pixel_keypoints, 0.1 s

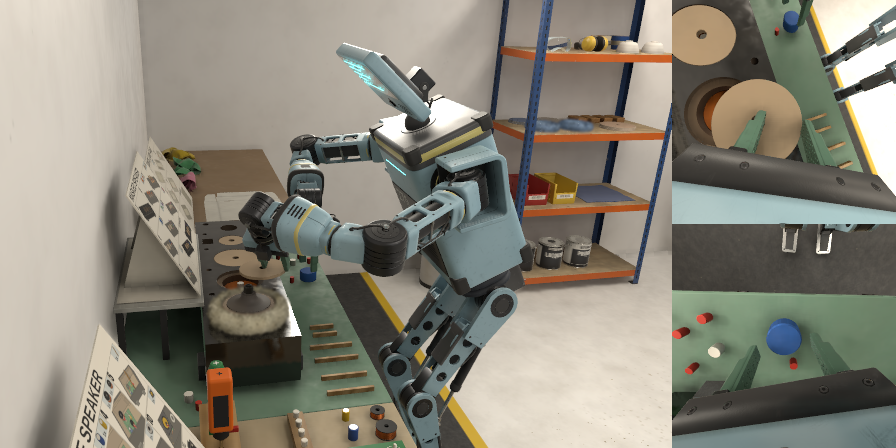R -87 123 1942, -3 94 34, 47 31 -82, 71. L -155 103 1588, 12 63 77, 96 13 -25, 50. Base. Camera 835, 3 -94 -34

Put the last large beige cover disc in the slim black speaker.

R472503500465549500478565500 L412523508433567508410563506 B500500500
